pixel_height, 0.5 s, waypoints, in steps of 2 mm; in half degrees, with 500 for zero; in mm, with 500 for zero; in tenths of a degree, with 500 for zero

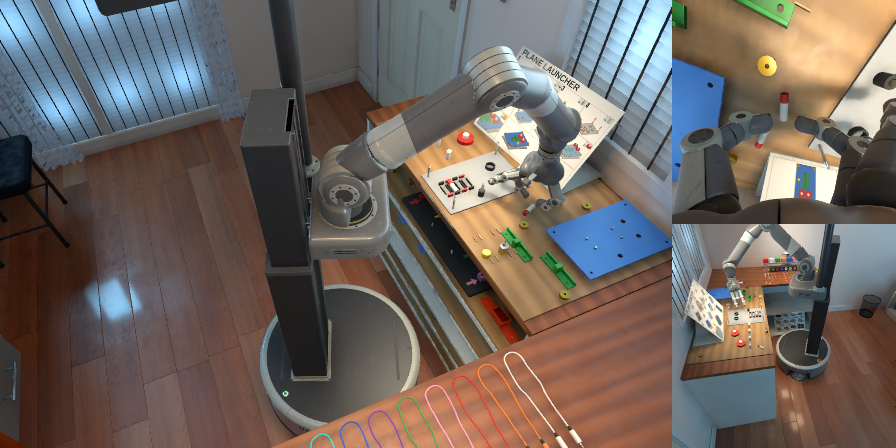R 524 1094 1012, 0 100 -1, -66 0 75, 26, tips 0 -26 158, 30 124 157, 0 24 160, -30 119 162. Base. Camera 1955, -4 76 65, 100 5 0

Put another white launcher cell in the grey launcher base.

R531200428501500500500t500499500i500500501m500500500r500506494 B500500500
